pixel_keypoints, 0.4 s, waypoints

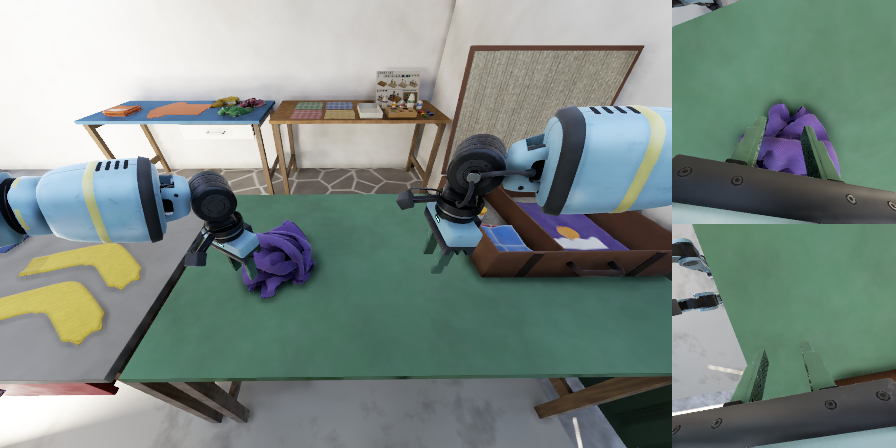R 199 70 460, -2 75 66, -1 -66 75, 40. L -217 107 531, 0 75 66, -87 -32 37, 43. Base. Head 0 41. Camera 1379, 0 -75 -66

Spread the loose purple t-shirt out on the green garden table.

R616482496601569495592535496 L390513505396561499417574506 B500500500 E500500
